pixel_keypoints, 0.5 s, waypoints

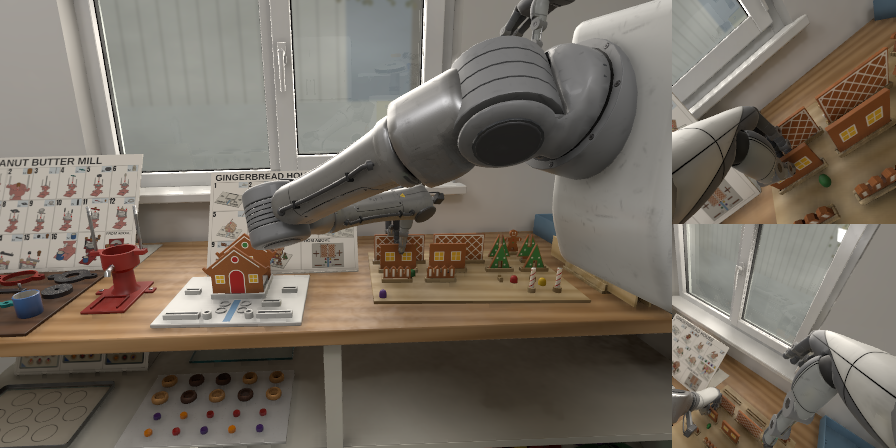R 385 -372 852, -28 88 38, -20 -44 87, 104, tips 9 -10 133, 25 112 135, 7 113 135, -11 113 131. L 173 60 1051, 3 94 33, -4 33 -94, 6, tips 17 -39 135, 25 -60 136, 7 -62 135, -11 -43 71. Base. Camera 1281, -2 -96 -27

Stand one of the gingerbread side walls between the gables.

R702152500 L565468500564534504563530496t501487496i499509498m499506498r500500498 B500500500
